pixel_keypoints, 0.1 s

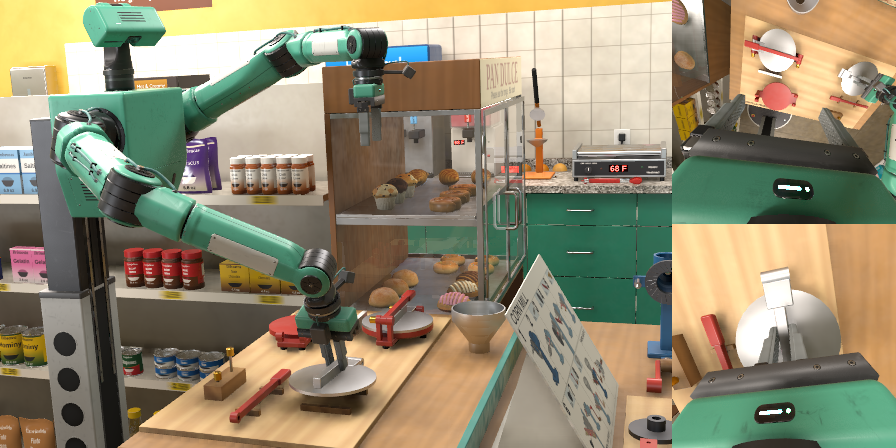R 1 270 1687, 18 87 47, 92 2 -40, 16. L 80 -194 1954, 5 98 18, -25 19 -95, 110. Camera 651, -5 -98 -18

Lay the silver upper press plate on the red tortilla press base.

R482604517493678513502680515 L531289501527374501539365501
